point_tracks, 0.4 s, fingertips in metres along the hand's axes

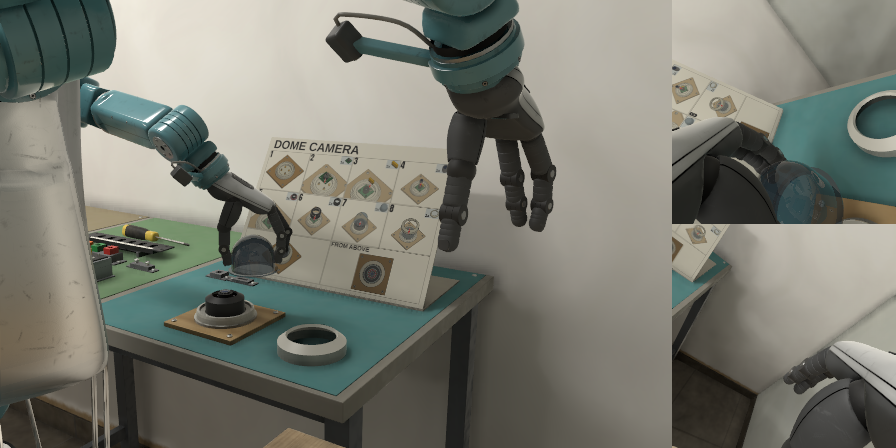R 129 1 522, -1 97 23, 71 -15 68, 96, tips 15 -12 123, 21 106 124, 4 106 125. L -133 51 1004, 0 97 23, -97 6 -24, 64, tips 15 -7 124, 22 -86 125, 4 -87 125. Base. Camera 392, 1 -97 -23
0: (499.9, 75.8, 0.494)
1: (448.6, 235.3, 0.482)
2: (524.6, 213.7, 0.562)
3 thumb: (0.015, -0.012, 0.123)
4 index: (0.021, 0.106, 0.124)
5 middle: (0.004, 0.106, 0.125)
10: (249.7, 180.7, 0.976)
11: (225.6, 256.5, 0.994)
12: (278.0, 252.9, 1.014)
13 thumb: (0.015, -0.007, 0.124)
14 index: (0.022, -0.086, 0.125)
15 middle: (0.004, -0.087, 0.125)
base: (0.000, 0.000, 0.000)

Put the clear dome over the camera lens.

0: (499.8, 75.4, 0.494)
1: (448.6, 234.9, 0.482)
2: (524.7, 213.3, 0.562)
10: (221.2, 201.6, 0.979)
11: (201.6, 276.3, 0.998)
12: (245.2, 273.4, 1.015)
13 thumb: (0.016, -0.018, 0.124)
14 index: (0.021, -0.077, 0.125)
15 middle: (0.004, -0.083, 0.125)
